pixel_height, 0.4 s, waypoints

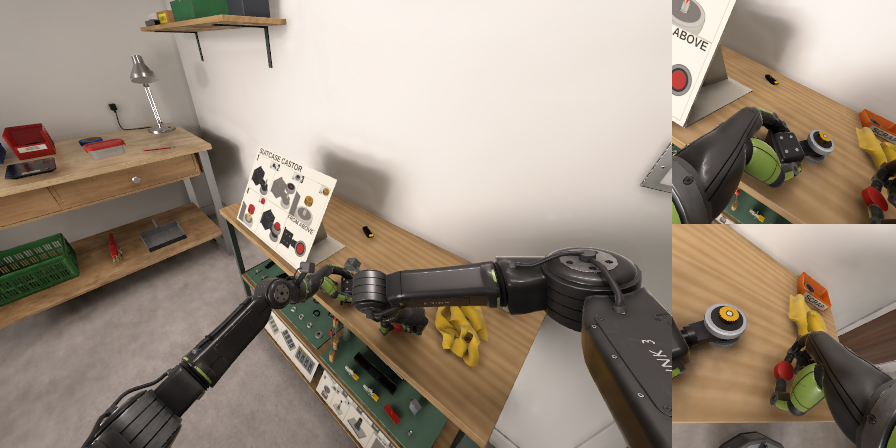R 148 558 378, -1 100 0, 90 1 44, 13, tips 18 27 106, 18 66 107, 6 44 69, -10 40 61, -21 40 55. L 39 547 488, 83 56 -5, -8 3 -100, 45, tips 20 -17 124, 25 -78 125, 8 -77 125, -10 -43 56, -22 -41 51. Base. Camera 577, 0 56 83, 100 0 0

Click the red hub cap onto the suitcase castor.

R390297068500500500487t501515494i502485493m500500495r500501496l500501497 L349294014497501502485t502447475i496530491m497528489r500500500l500500500 B500500500
